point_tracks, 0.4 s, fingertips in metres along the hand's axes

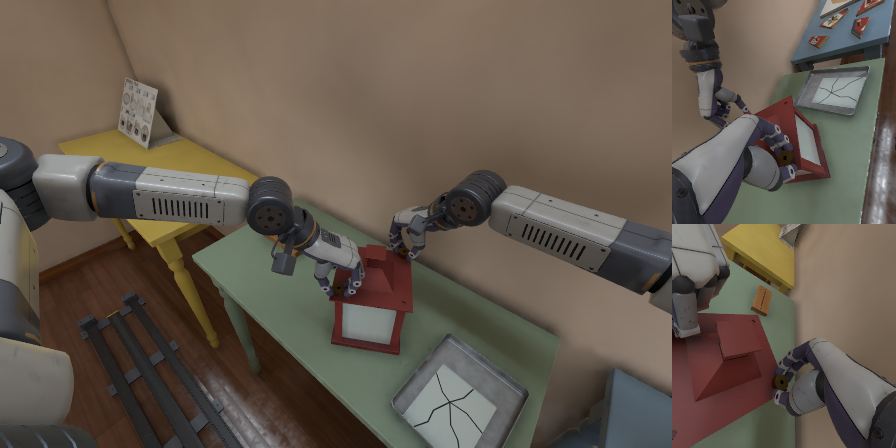R 153 61 639, 0 78 62, -52 -53 67, 16, tips 14 31 124, 24 63 125, 6 61 125, -10 40 60, -21 40 54. L 4 125 560, -1 78 63, -99 7 -10, 16, tips 16 -31 124, 23 -63 125, 6 -62 125, -10 -40 60, -21 -40 54. Base. Camera 1413, 0 -78 -62
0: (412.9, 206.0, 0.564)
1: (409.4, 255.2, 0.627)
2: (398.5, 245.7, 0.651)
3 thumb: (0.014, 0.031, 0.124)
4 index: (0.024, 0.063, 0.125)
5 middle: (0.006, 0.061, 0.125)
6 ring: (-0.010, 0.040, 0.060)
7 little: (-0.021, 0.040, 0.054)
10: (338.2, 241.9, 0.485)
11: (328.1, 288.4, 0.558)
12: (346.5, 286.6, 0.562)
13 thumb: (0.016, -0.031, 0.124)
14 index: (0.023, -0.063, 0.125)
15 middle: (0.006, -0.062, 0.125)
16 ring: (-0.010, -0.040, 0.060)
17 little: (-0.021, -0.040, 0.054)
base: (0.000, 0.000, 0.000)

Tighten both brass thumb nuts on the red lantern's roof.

0: (412.5, 205.7, 0.565)
1: (404.9, 253.3, 0.632)
2: (402.5, 246.9, 0.648)
3 thumb: (0.018, 0.050, 0.117)
4 index: (0.022, 0.052, 0.122)
5 middle: (0.006, 0.055, 0.122)
6 ring: (-0.010, 0.041, 0.057)
7 little: (-0.021, 0.042, 0.051)
10: (338.3, 241.3, 0.485)
11: (332.8, 285.6, 0.563)
12: (342.8, 288.6, 0.557)
13 thumb: (0.016, -0.056, 0.115)
14 index: (0.022, -0.052, 0.121)
15 middle: (0.006, -0.052, 0.121)
16 ring: (-0.010, -0.041, 0.057)
17 little: (-0.021, -0.041, 0.051)
